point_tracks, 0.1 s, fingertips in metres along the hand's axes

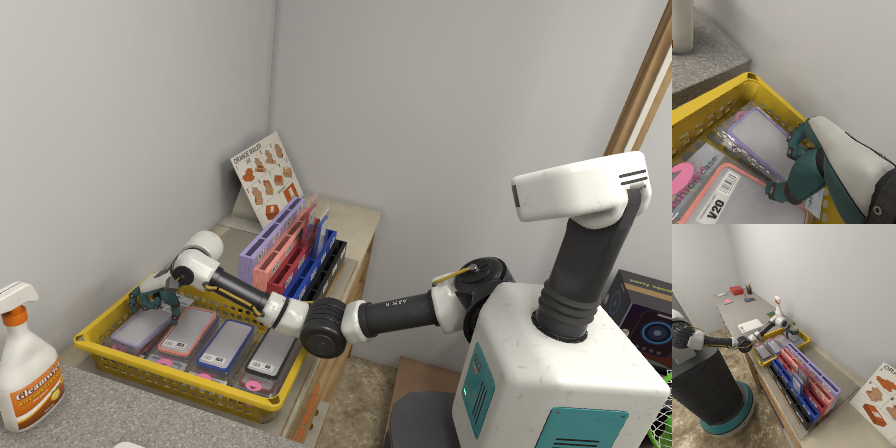R -416 217 1054, -13 88 45, -98 -19 10, 55, tips 15 8 124, 21 42 64, 4 113 124, -10 38 59, -21 38 54. Base. Camera 1650, 13 -88 -45
0: (154.6, 272.8, 1.000)
1: (172.2, 319.0, 1.050)
2: (142.2, 312.2, 1.057)
3 thumb: (0.015, 0.008, 0.124)
4 index: (0.021, 0.042, 0.064)
5 middle: (0.004, 0.113, 0.124)
6 ring: (-0.010, 0.038, 0.059)
7 little: (-0.021, 0.038, 0.054)
base: (0.000, 0.000, 0.000)

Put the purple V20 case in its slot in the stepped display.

0: (154.5, 269.5, 0.995)
1: (172.3, 316.1, 1.046)
2: (142.0, 309.2, 1.053)
3 thumb: (0.015, 0.007, 0.125)
7 little: (-0.021, 0.037, 0.054)
